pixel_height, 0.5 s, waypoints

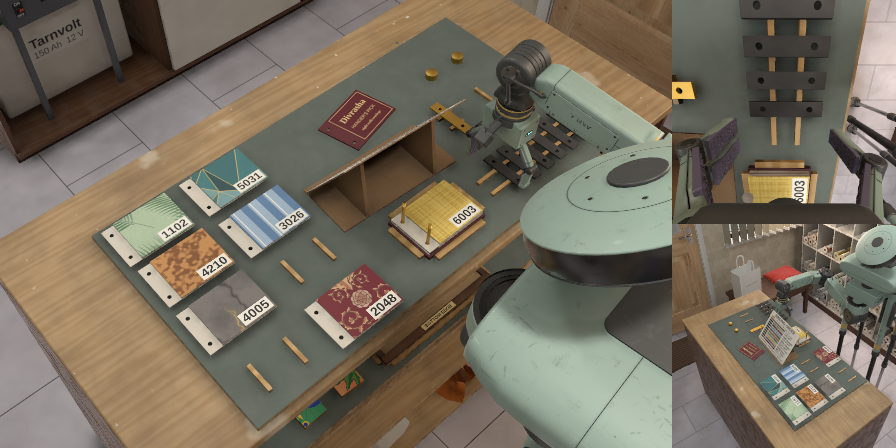R 299 1141 996, -1 100 0, 66 0 -75, 108. Base. Camera 1198, -1 80 60, 100 1 0

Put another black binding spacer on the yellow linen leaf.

R507163044501499499500 B500500500
